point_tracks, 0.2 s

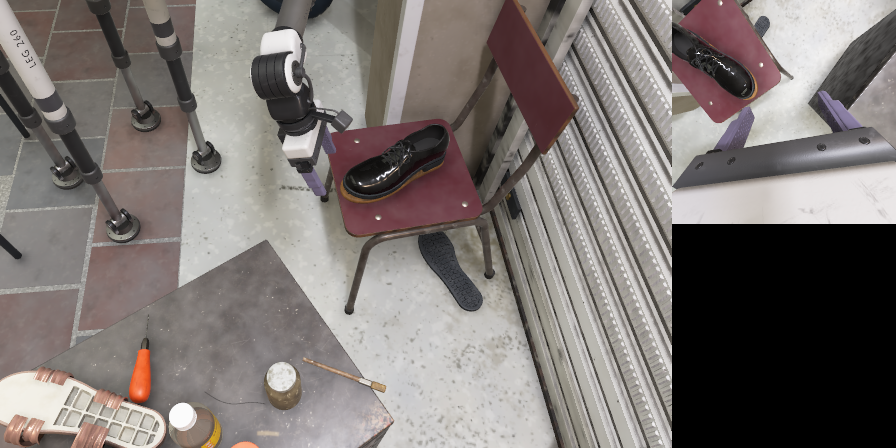R -22 -103 979, 31 55 78, -18 83 -52, 90. Camera 1388, 3 -52 -86
0: (299.9, 122.1, 0.886)
1: (328.7, 144.9, 1.008)
2: (317.5, 191.0, 0.951)

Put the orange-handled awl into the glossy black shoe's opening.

0: (275.5, 130.1, 0.856)
1: (307.9, 163.8, 0.964)
2: (293.7, 194.1, 0.928)
